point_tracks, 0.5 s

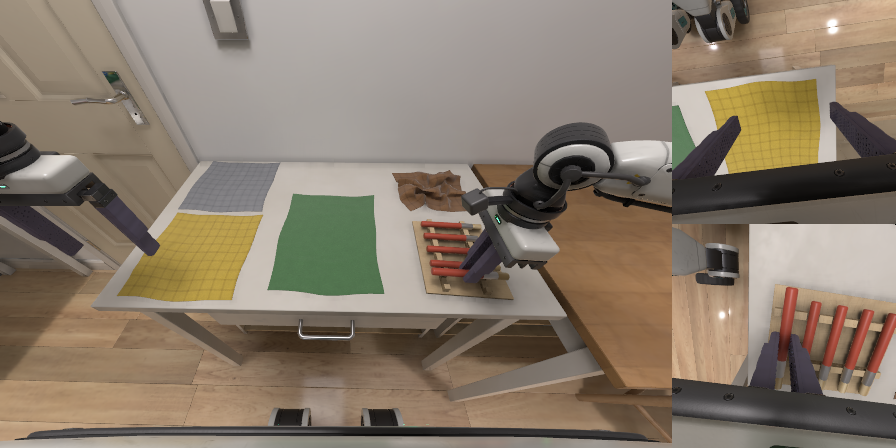R 269 96 451, 0 67 74, 8 -74 67, 15. L -393 39 391, 0 67 74, -100 0 0, 128. Base. Head 0 48. Camera 1260, 0 -67 -74
0: (502.0, 232.6, 0.362)
1: (471.8, 278.7, 0.439)
2: (466.1, 263.4, 0.462)
10: (42.9, 192.6, 0.302)
11: (67.3, 245.4, 0.391)
12: (151.9, 245.6, 0.391)
base: (0.000, 0.000, 0.000)
head: (0.002, 0.839)

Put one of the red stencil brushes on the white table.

0: (438.3, 227.2, 0.365)
1: (419.3, 272.8, 0.443)
2: (416.6, 260.2, 0.463)
10: (42.9, 192.7, 0.302)
11: (67.3, 245.5, 0.391)
12: (151.9, 245.6, 0.391)
